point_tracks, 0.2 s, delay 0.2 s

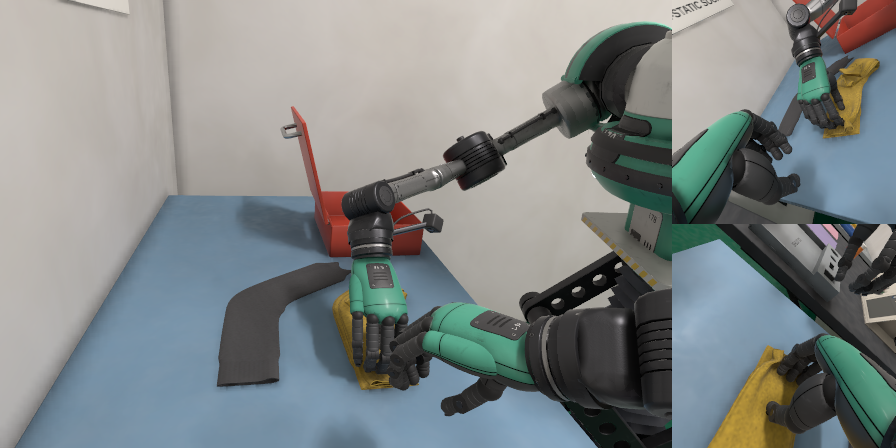R 67 187 627, -7 93 36, 17 37 -91, 35, tips 15 21 124, 21 71 125, 4 70 125, -12 72 121, -28 73 109. L 99 160 430, -29 76 57, 61 61 -50, 26, tips 15 -26 125, 21 -67 125, 4 -67 125, -13 -67 122, -28 -69 109. Base. Camera 418, 6 -93 -37
0: (391.1, 278.9, 0.584)
1: (376.4, 340.2, 0.652)
2: (386.6, 364.5, 0.602)
3: (0.015, 0.021, 0.124)
4: (0.021, 0.071, 0.125)
5: (0.004, 0.070, 0.125)
6: (-0.012, 0.072, 0.121)
7: (-0.028, 0.073, 0.109)
10: (496.0, 305.0, 0.361)
11: (452.1, 403.2, 0.418)
12: (418.6, 366.4, 0.441)
13: (0.015, -0.026, 0.125)
14: (0.021, -0.067, 0.125)
15: (0.004, -0.067, 0.125)
16: (-0.013, -0.067, 0.122)
17: (-0.028, -0.069, 0.109)
base: (0.000, 0.000, 0.000)

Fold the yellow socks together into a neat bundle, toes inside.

0: (388.4, 280.2, 0.593)
1: (375.7, 342.9, 0.656)
2: (383.2, 361.3, 0.618)
3: (0.015, 0.028, 0.124)
4: (0.021, 0.064, 0.125)
5: (0.004, 0.063, 0.125)
6: (-0.012, 0.063, 0.121)
7: (-0.028, 0.064, 0.109)
10: (494.7, 305.5, 0.360)
11: (451.1, 403.7, 0.418)
12: (417.7, 366.9, 0.441)
15: (0.004, -0.068, 0.125)
